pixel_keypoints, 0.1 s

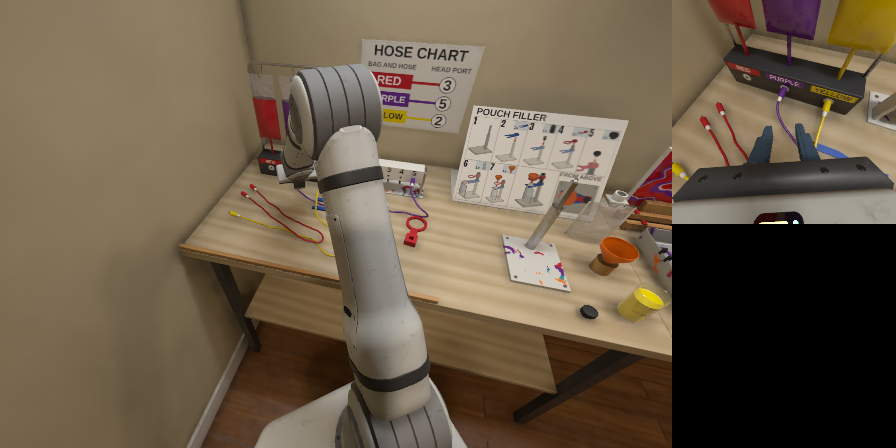R -120 -143 937, -12 2 99, 98 -15 12, 32. Base. Camera 649, 0 -71 -70

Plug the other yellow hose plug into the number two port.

R457421489446437485461432491 B500500500
